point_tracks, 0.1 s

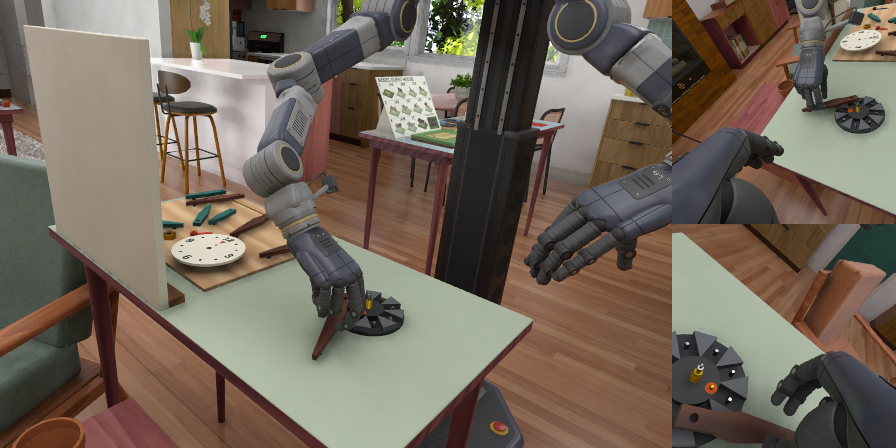R -2 138 724, -4 93 38, 79 26 -56, 27, tips 15 25 124, 25 68 126, 6 67 125, -10 40 65, -21 39 59. L 293 45 572, -10 80 59, 99 1 14, 96, tips 15 12 123, 21 -106 124, 4 -106 125, -13 -107 122, -28 -104 102. Base. Camera 1217, 6 -93 -37
0: (337.1, 241.8, 0.679)
1: (321.5, 308.3, 0.737)
2: (345.9, 319.8, 0.711)
3: (0.015, 0.025, 0.124)
4: (0.025, 0.068, 0.126)
5: (0.006, 0.067, 0.125)
6: (-0.010, 0.040, 0.065)
7: (-0.021, 0.039, 0.059)
10: (625.6, 174.4, 0.501)
11: (623.6, 260.8, 0.580)
12: (534.6, 260.5, 0.564)
13: (0.015, 0.012, 0.123)
14: (0.021, -0.106, 0.124)
15: (0.004, -0.106, 0.125)
16: (-0.013, -0.107, 0.122)
17: (-0.028, -0.104, 0.102)
base: (0.000, 0.000, 0.000)

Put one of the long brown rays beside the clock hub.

0: (335.1, 239.7, 0.685)
1: (317.8, 304.2, 0.748)
2: (350.6, 317.4, 0.716)
3: (0.015, 0.019, 0.124)
4: (0.024, 0.075, 0.125)
5: (0.006, 0.075, 0.125)
6: (-0.010, 0.040, 0.066)
